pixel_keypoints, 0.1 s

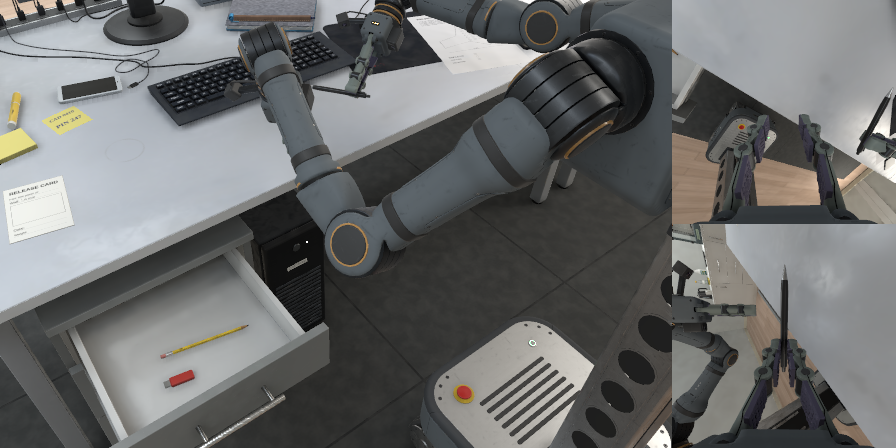R 37 -273 1178, -41 90 -14, 25 25 94, 8. L -65 -153 1078, 17 46 87, 19 -88 43, 40. Camera 974, 0 -71 -70

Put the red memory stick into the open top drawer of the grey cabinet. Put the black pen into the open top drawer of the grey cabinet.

R542216500516290503519298497 L459265525480303524471343530
